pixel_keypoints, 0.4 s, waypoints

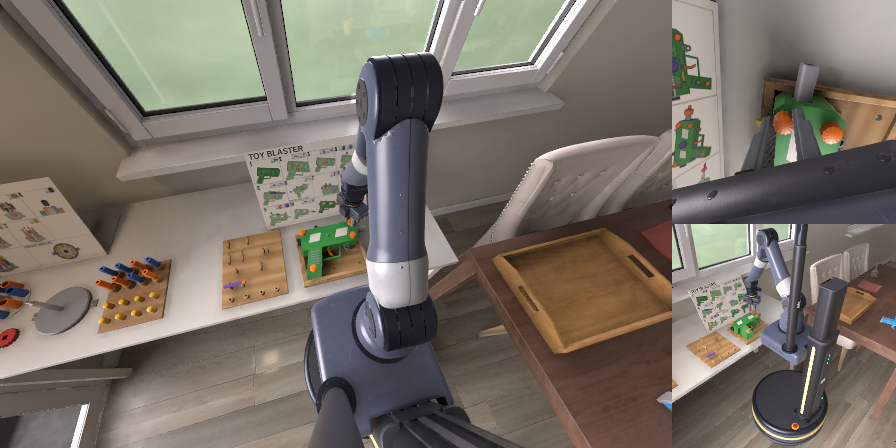R 55 -12 825, 1 53 85, 64 65 -41, 21. Base. Head -13 58. Camera 1519, 0 -53 -85

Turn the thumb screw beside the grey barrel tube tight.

R516464499514488499512498501 B500500500
